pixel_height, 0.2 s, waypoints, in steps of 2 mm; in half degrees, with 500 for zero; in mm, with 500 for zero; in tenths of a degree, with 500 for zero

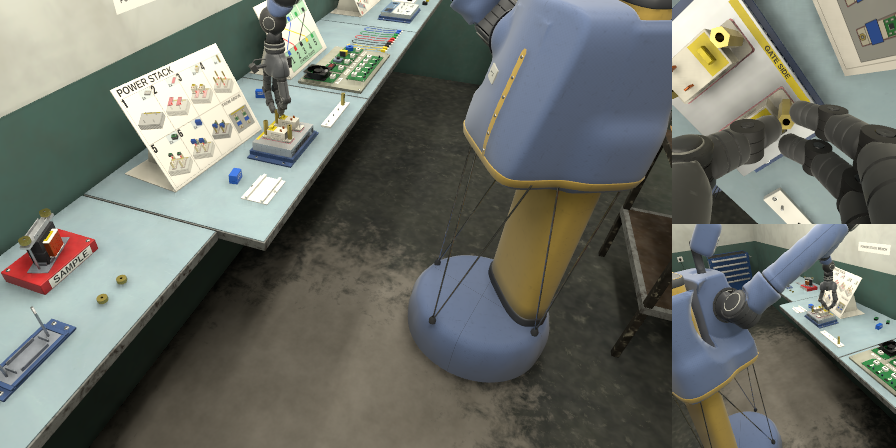R -165 652 1380, 1 100 -1, -51 1 86, 1, tips 0 -13 175, 15 14 178, -15 6 176. Base. Camera 1579, 2 63 77, 100 -3 0

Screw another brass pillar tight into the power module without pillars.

R278107463501522500499t500525487i500478490m500483491 B500500500
